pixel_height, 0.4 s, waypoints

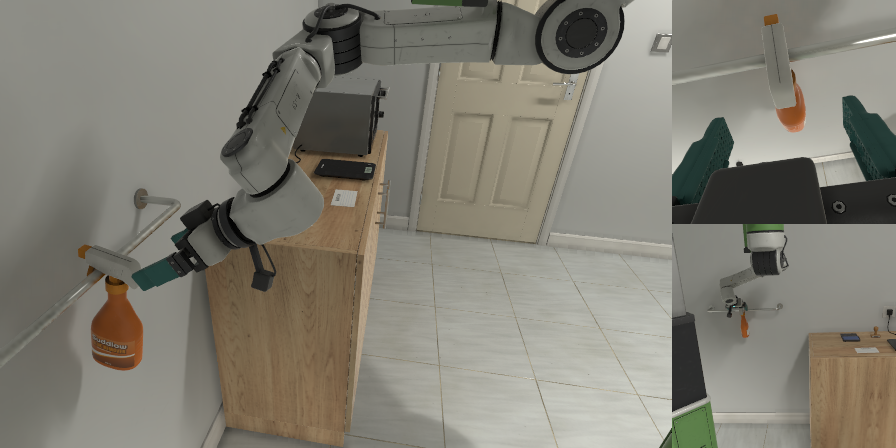R -240 347 521, -83 53 15, 17 0 99, 94. Camera 584, 2 47 88, 100 -4 0

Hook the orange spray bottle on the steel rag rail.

R181255245500500499500
